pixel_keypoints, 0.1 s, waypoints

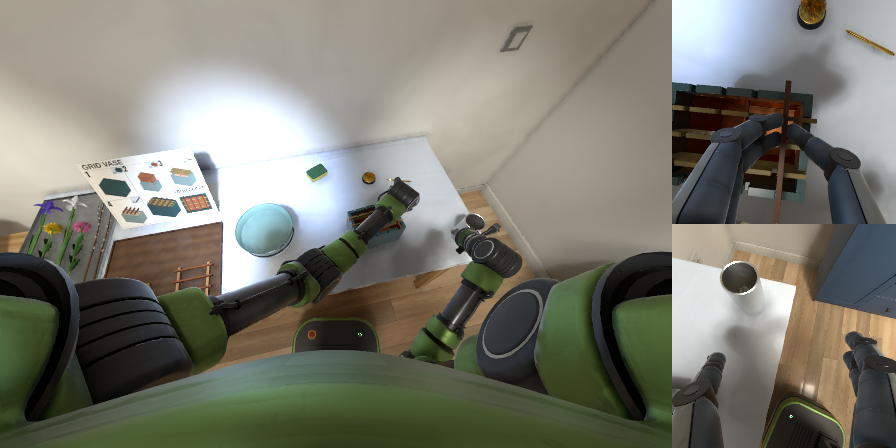R 446 80 743, 49 23 84, 50 72 -49, 126, tips 0 -75 146, 12 74 147, -12 74 147. L 221 -69 899, -19 13 97, 94 -25 22, 1, tips 0 10 146, 12 -9 147, -12 -8 147. Base. Camera 909, 0 -48 -88

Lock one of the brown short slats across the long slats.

R633526500616510500650561500i500500500m500500500 L568465510554474508552475510t500495498i500504498m500506498 B500500500
